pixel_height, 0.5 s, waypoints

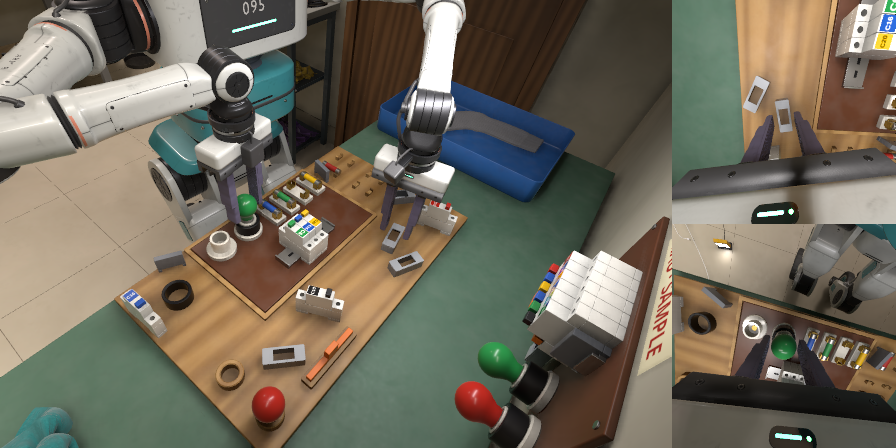R -132 518 508, 0 100 0, 52 0 85, 52. L 164 553 506, 0 100 0, -89 0 46, 38. Base. Camera 613, 6 74 67, 100 -8 0

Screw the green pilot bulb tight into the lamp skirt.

R244205095499432500495 L396226060 B500500500
